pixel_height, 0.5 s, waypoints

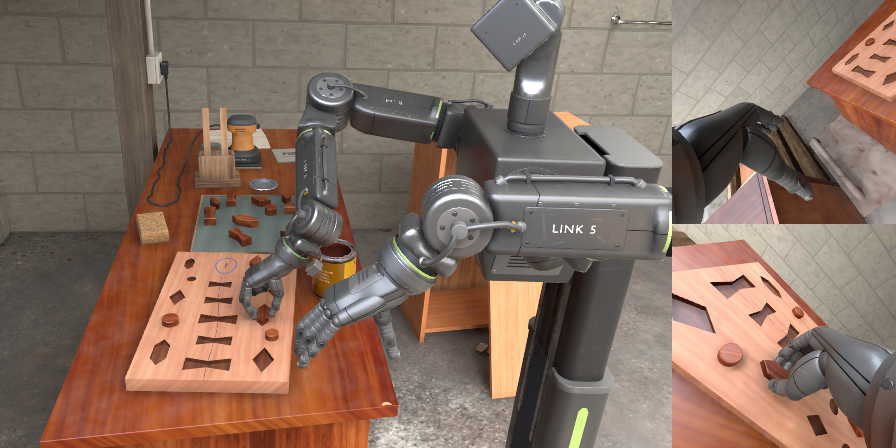R -108 681 1008, 0 100 0, -100 0 -8, 17, tips 13 23 104, 21 53 106, 5 52 106, -9 36 47, -18 35 43. L 33 448 594, 0 100 0, 100 0 1, 81, tips 13 10 103, 18 -89 104, 3 -90 105, -11 -90 102, -24 -88 86. Base. Camera 720, 2 44 90, 100 -4 0

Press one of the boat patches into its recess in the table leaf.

R261311040500500500504t500498500i500503500m500503500r500499500l500500500 L348349272 B500500500
